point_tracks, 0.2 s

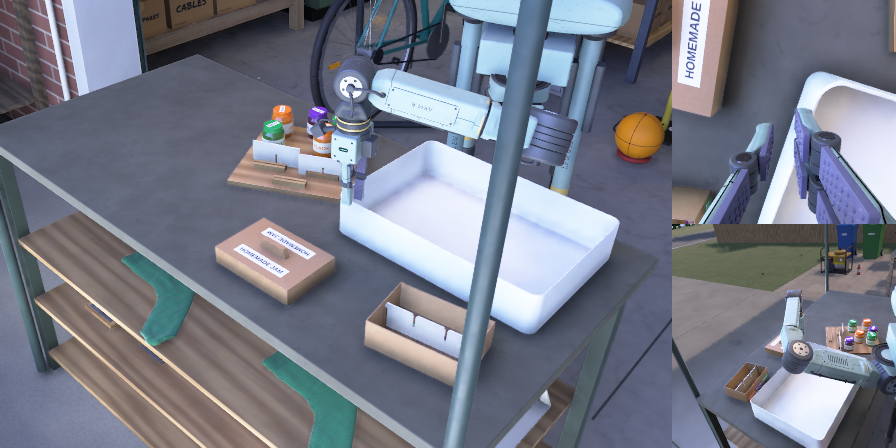R 28 -62 1508, -3 82 58, 43 -51 74, 17. Base. Camera 957, 3 -81 -58
0: (351.6, 139.3, 1.439)
1: (345.3, 196.6, 1.494)
2: (353.0, 187.7, 1.522)
base: (0.000, 0.000, 0.000)

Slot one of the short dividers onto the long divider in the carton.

0: (339.5, 127.1, 1.477)
1: (333.9, 183.3, 1.533)
2: (341.3, 174.8, 1.560)
